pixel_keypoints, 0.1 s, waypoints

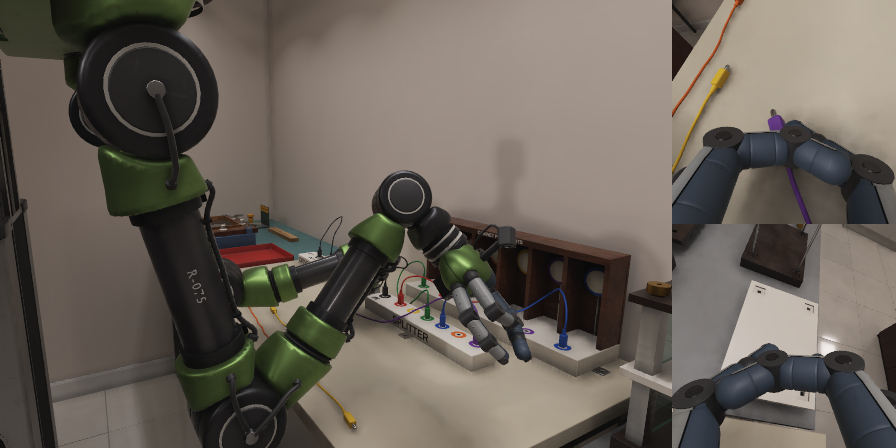R 211 145 525, 32 70 -63, -70 -27 -66, 0, tips 0 -11 146, 12 -22 97, -12 25 146. L -15 186 1118, -70 49 52, 69 26 68, 0, tips 0 8 144, 12 21 97, -12 -12 143. Base. Camera 419, 0 -98 -19

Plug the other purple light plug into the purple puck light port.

R626565499682684502672680497t500500500i500500501m500500500 L544505449517551455510551454t500483491i500500500m500523487 B500500500
